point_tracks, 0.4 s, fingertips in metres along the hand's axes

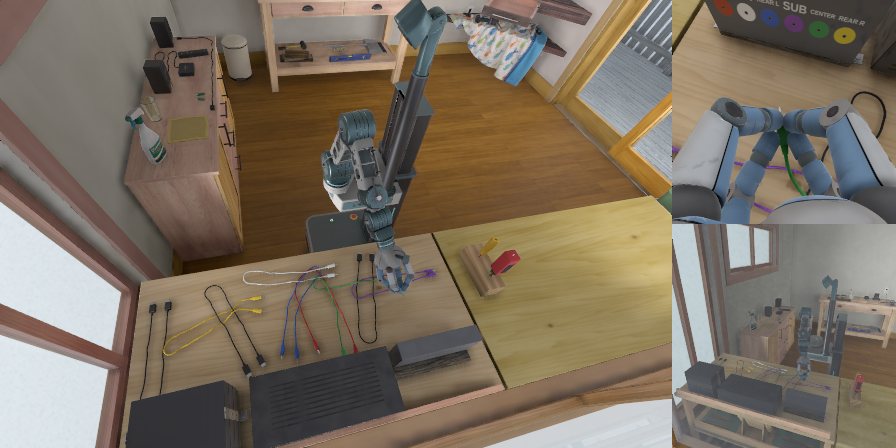R 216 218 1047, 31 91 26, -89 19 41, 13, tips 0 -14 156, 12 0 155, 0 18 157, -19 0 157. Base. Camera 1083, 7 -57 -82
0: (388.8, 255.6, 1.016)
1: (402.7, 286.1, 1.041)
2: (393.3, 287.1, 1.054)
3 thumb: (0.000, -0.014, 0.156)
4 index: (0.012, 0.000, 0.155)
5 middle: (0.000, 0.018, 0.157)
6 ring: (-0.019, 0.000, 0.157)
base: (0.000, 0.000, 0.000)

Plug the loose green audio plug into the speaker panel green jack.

0: (388.8, 255.6, 1.016)
1: (400.9, 286.3, 1.043)
2: (395.2, 286.9, 1.051)
3 thumb: (0.000, -0.015, 0.155)
5 middle: (0.000, 0.012, 0.154)
6 ring: (-0.014, 0.000, 0.155)
base: (-0.017, 0.000, 0.002)
